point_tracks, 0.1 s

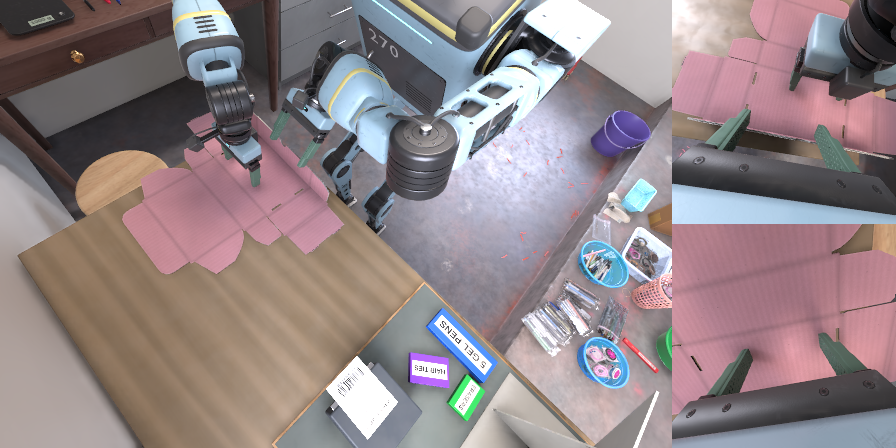R -230 -138 787, -15 43 89, -69 -69 22, 93. L -110 -177 753, -53 68 50, -68 -70 23, 90. Base. Camera 1448, 15 -44 -89
0: (234.8, 133.5, 0.680)
1: (255.8, 182.0, 0.775)
2: (226.9, 152.2, 0.799)
10: (313.4, 102.8, 0.693)
11: (273.1, 132.7, 0.766)
12: (303.2, 162.6, 0.740)
base: (0.000, 0.000, 0.000)

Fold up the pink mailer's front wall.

0: (223.9, 122.4, 0.667)
1: (246.0, 172.4, 0.762)
2: (218.1, 143.6, 0.786)
10: (304.5, 108.9, 0.686)
11: (266.7, 138.5, 0.764)
12: (296.7, 168.7, 0.739)
